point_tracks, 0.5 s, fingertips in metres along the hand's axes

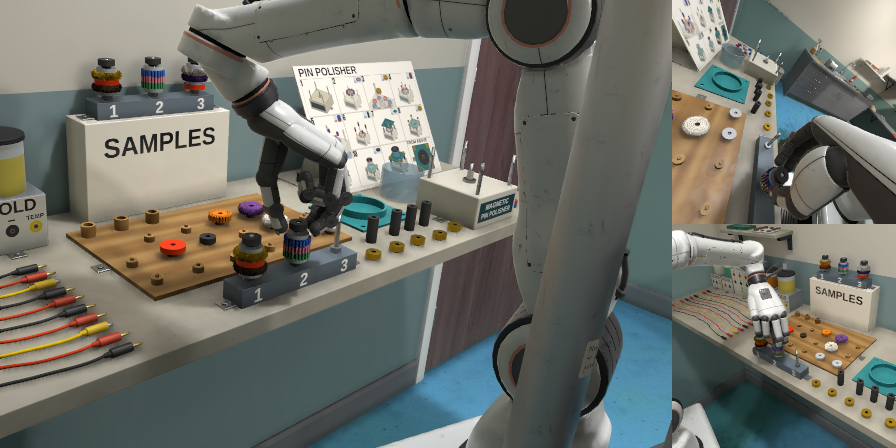R -57 -5 1016, -10 93 35, 93 -4 36, 30, tips 21 40 176, 34 92 178, 9 92 178, -14 58 91, -30 56 83. Base. Camera 463, 10 -93 -36
0: (303.3, 142.2, 0.974)
1: (280.9, 220.6, 1.007)
2: (312.8, 219.3, 1.025)
3 thumb: (0.021, 0.040, 0.176)
4 index: (0.034, 0.092, 0.178)
5 middle: (0.009, 0.092, 0.178)
6 ring: (-0.014, 0.058, 0.091)
7 little: (-0.030, 0.056, 0.083)
base: (0.000, 0.000, 0.000)

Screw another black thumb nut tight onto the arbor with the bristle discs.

0: (303.3, 142.2, 0.972)
1: (293.9, 225.9, 0.991)
2: (300.5, 214.2, 1.038)
3 thumb: (0.021, 0.039, 0.177)
5 middle: (0.009, 0.091, 0.178)
6 ring: (-0.014, 0.058, 0.094)
7 little: (-0.030, 0.056, 0.084)
